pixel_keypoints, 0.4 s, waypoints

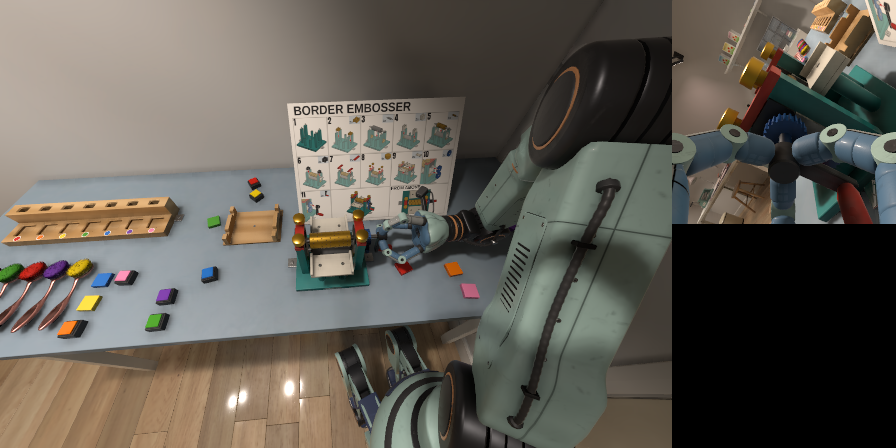R 93 27 494, -99 11 -7, 1 60 80, 15, tips 0 -16 132, 14 7 132, -14 7 132. Base. Camera 507, 0 -60 -80

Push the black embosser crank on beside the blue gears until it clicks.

R590509501539513514538520489t500502499i489498492m512497493
